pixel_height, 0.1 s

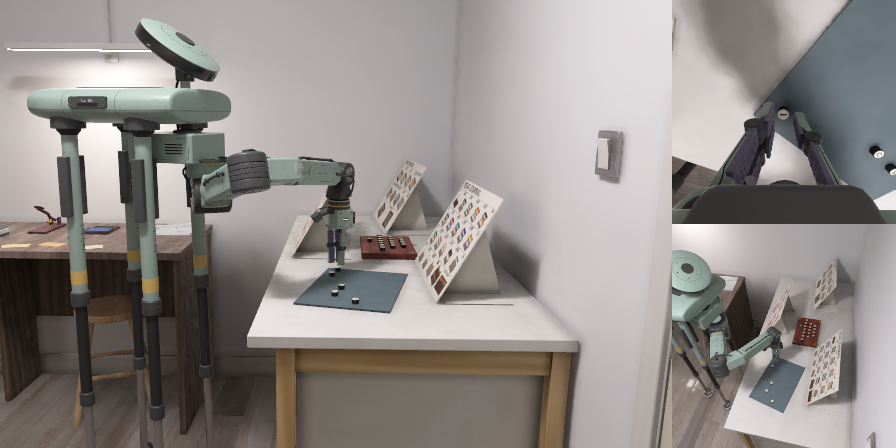R 11 414 1651, 0 100 0, 46 0 -89, 25. Base. Camera 462, 0 19 98, 100 -1 0

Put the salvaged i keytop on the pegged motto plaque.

R337259040500499500500
